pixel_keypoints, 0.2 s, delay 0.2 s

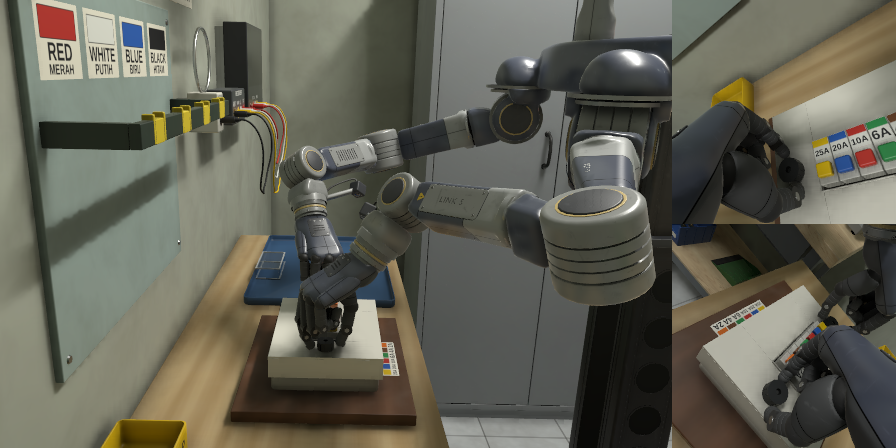R -16 125 1002, -2 96 26, 32 25 -91, 15, tips 15 25 124, 15 67 125, 6 43 74, -10 40 66, -21 39 60. L -16 171 838, -2 96 27, 97 -5 23, 17, tips 15 -24 124, 15 -69 125, 7 -44 71, -10 -40 66, -22 -40 58. Base. Camera 483, 2 -96 -26

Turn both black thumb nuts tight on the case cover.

R491508499481602493500609505t499501500i500502500m500500500r500500500l500500500 L490556500497663514479679485t500500500i500501500m500500502r500500500l501500501 B500500500
